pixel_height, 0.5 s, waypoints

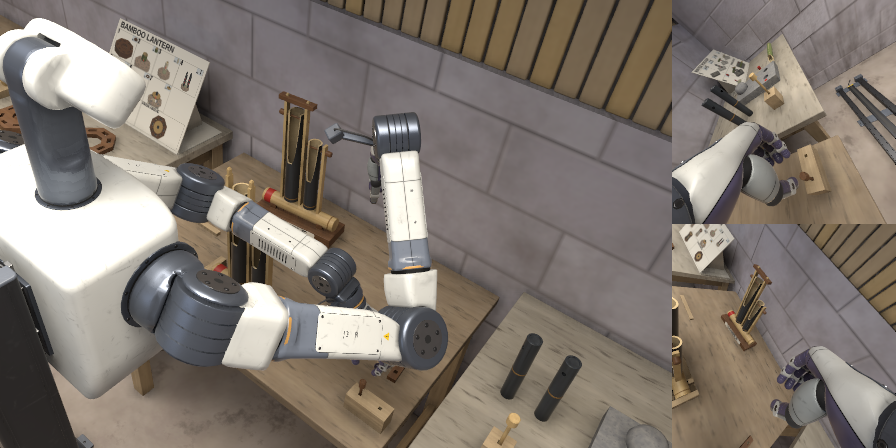R 146 687 912, 0 100 0, 13 0 99, 23, tips 15 28 125, 21 66 126, 4 66 125, -12 66 122, -28 68 109. L 159 970 709, 0 100 0, -90 0 43, 29, tips 15 -25 125, 21 -69 126, 4 -68 125, -12 -70 122, -28 -72 109. Base. Camera 1133, 7 65 76, 99 -10 0

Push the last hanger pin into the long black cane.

R374190445500500500499t501500499i500500499m501500500r500500500l500500500 L362381096499500500499t500500500i500500500m500500500l500500500 B500500500
